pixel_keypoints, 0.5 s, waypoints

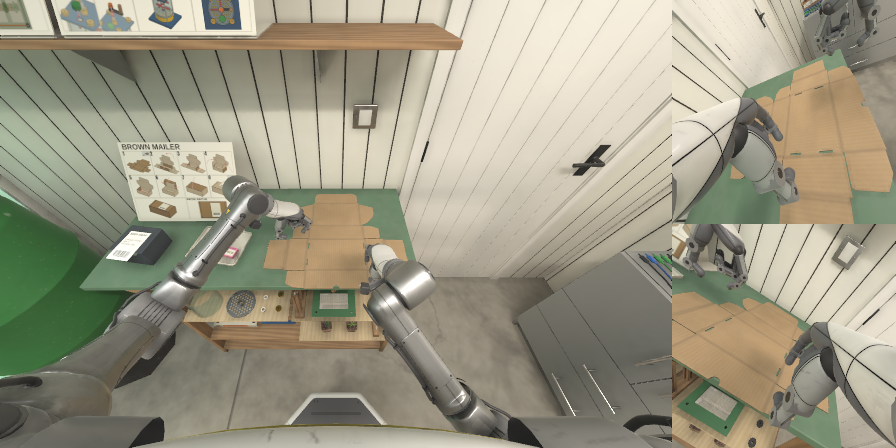R 96 136 686, -15 54 83, -8 -84 53, 29, tips 14 19 122, 17 81 124, 6 47 80, -11 44 71. L -135 37 761, 2 70 71, -90 32 -30, 29, tips 15 -19 122, 17 -81 124, 6 -47 80, -11 -44 71. Base. Head 0 48. Camera 695, 0 -67 -74

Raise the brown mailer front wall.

R524554505514585513514565504t500501500i500500499m500500500r500500500 L479472550475511555486508543t500499500i500500499m500500500r500500500
